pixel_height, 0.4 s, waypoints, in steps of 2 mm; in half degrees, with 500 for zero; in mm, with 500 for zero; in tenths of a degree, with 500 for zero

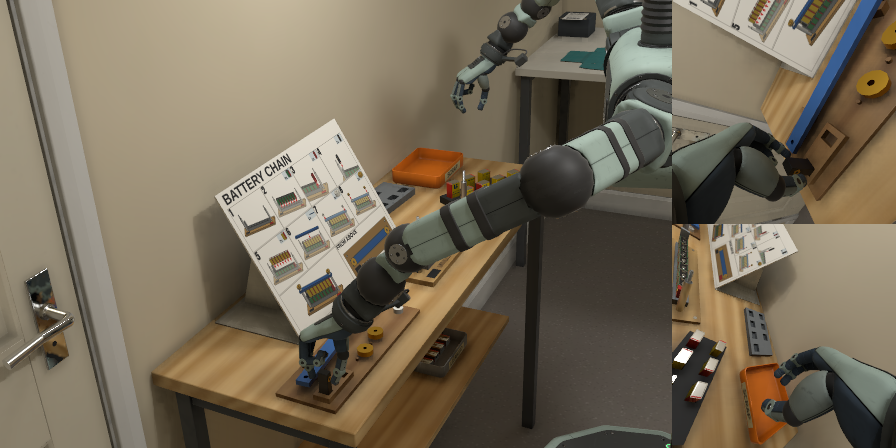R 276 628 1894, -1 100 1, -100 0 -9, 28, tips 12 19 104, 20 60 106, 6 60 105, -9 34 56. L -73 773 1070, -10 98 -19, 88 0 -47, 16, tips 13 -19 105, 13 -59 106, 5 -36 62, -9 -34 55. Base. Camera 1623, -3 43 90, 100 7 0

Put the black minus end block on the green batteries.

R471106497500500500501t500500500m500500500r500500500 L323375424500501499488t499493500i500509500m500500500r500500500 B500500500
